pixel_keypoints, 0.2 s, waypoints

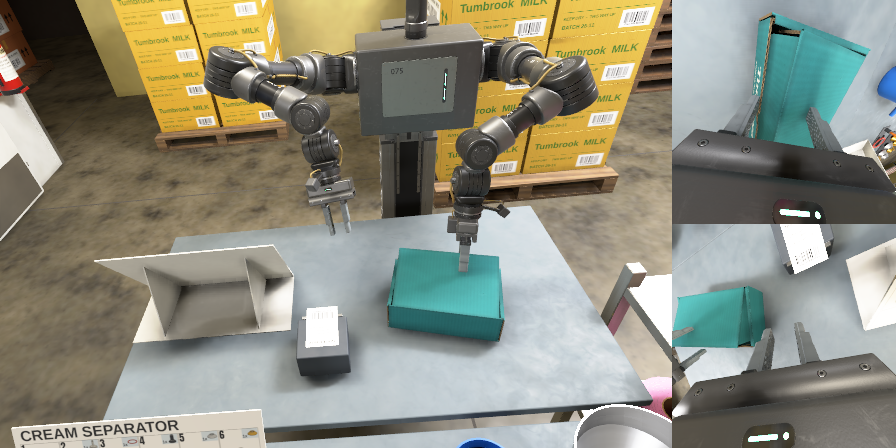R 10 12 1066, 23 95 22, -96 17 24, 30. L 321 93 1078, 1 94 34, -25 33 -91, 66. Base. Camera 1685, -9 -77 -63

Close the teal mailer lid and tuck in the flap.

R493436500512503500494508500 L629490498625566512625543503 B500500500
